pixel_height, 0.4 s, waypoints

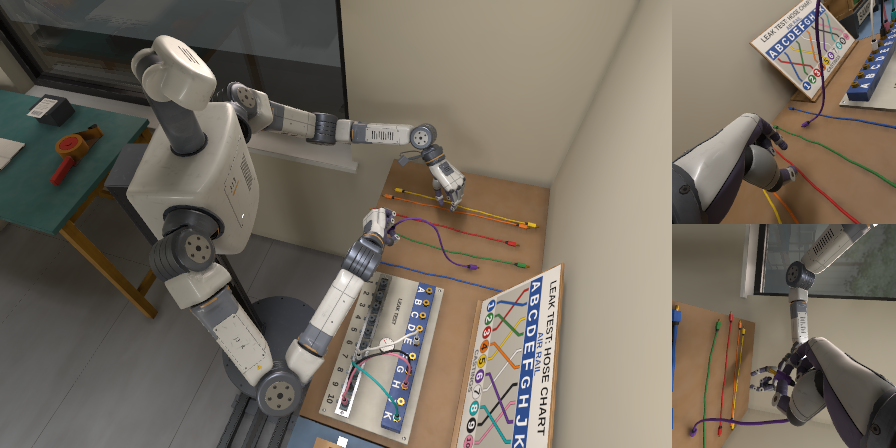R 76 953 667, 70 60 38, -38 -13 92, 2, tips 20 35 105, 18 57 108, 7 45 62, -10 43 55, -22 43 50. L 251 1087 837, 9 97 -23, -60 24 76, 16, tips 15 -25 124, 15 -68 125, 7 -44 75, -10 -40 66, -22 -39 60. Base. Camera 1203, -7 81 58, 100 8 0

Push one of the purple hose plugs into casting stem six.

R399231266503488474498t500512494i502488493m500500500r500499500l501499501 L461209116499496504500t500500500i500500500m500501499r500500500l500500500 B500500500
